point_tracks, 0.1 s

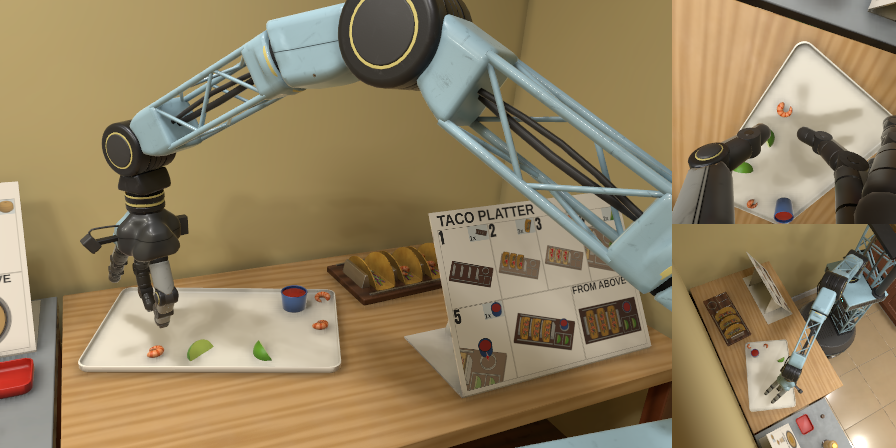R -305 138 995, -3 93 37, -58 -31 75, 35, tips 0 -30 176, 30 124 157, 0 28 178, -30 124 157. Camera 1461, 4 -93 -37
0: (148.1, 239.7, 0.951)
1: (160.1, 312.1, 0.974)
2: (148.8, 298.4, 1.016)
3: (0.000, -0.030, 0.176)
4: (0.030, 0.124, 0.157)
5: (0.000, 0.028, 0.178)
6: (-0.030, 0.124, 0.157)

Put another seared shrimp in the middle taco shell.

0: (144.8, 246.2, 0.953)
1: (156.5, 318.4, 0.976)
2: (145.5, 304.5, 1.017)
4: (0.030, 0.124, 0.158)
6: (-0.030, 0.124, 0.158)
